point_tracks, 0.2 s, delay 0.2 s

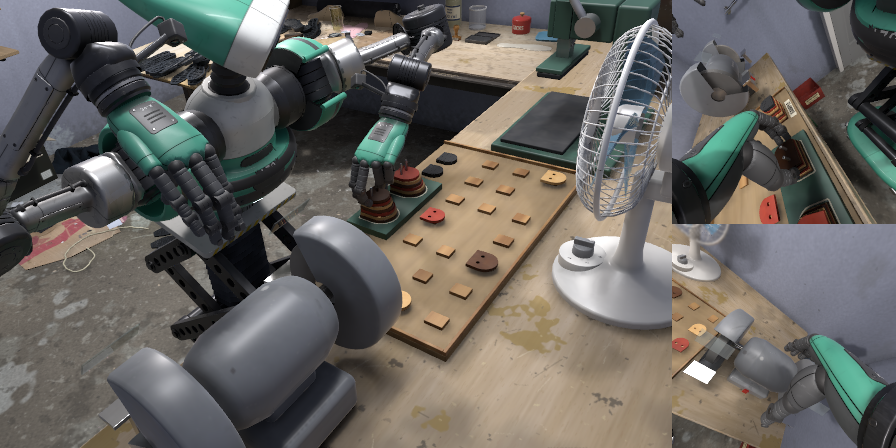R -158 -17 666, 10 82 57, 78 29 -55, 96, tips 15 -12 123, 21 106 124, 4 106 125, -13 107 122, -28 104 102. L 69 -59 1063, 9 82 56, 62 -49 62, 43, tips 15 -15 124, 24 -73 125, 7 -73 126, -10 -42 56, -22 -42 51. Base. Camera 637, -11 -82 -57
0: (170.7, 112.1, 0.597)
1: (166.9, 194.9, 0.698)
2: (232.3, 222.7, 0.634)
3: (0.015, -0.012, 0.123)
4: (0.021, 0.106, 0.124)
5: (0.004, 0.106, 0.125)
6: (-0.013, 0.107, 0.122)
7: (-0.028, 0.104, 0.102)
10: (368.9, 131.8, 0.996)
11: (382.3, 183.4, 1.083)
12: (362.4, 198.9, 1.044)
13: (0.015, -0.015, 0.124)
14: (0.024, -0.073, 0.125)
15: (0.007, -0.073, 0.126)
16: (-0.010, -0.042, 0.056)
17: (-0.022, -0.042, 0.051)
base: (0.000, 0.000, 0.000)

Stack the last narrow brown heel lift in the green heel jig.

0: (170.8, 112.2, 0.597)
1: (166.9, 195.0, 0.698)
2: (232.3, 222.8, 0.634)
10: (375.5, 128.6, 0.981)
11: (391.8, 178.6, 1.074)
12: (364.8, 199.8, 1.022)
13: (0.015, -0.006, 0.124)
14: (0.024, -0.086, 0.125)
15: (0.007, -0.087, 0.125)
16: (-0.010, -0.040, 0.062)
17: (-0.021, -0.039, 0.056)
